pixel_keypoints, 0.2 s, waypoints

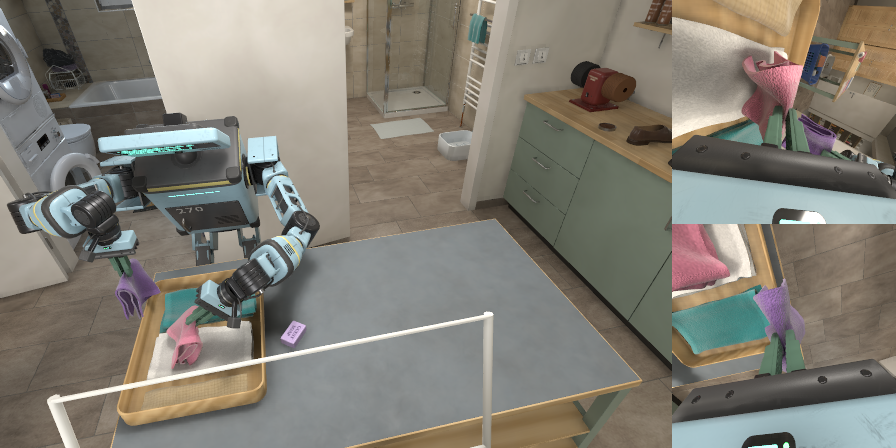R -571 130 1052, 3 80 60, -99 12 -11, 7. L -366 249 995, -78 57 26, -61 -57 -56, 7. Base. Camera 910, -4 -80 -60

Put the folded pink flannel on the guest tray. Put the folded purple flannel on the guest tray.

R273519500293569500287571500 L397607506361641508367646504
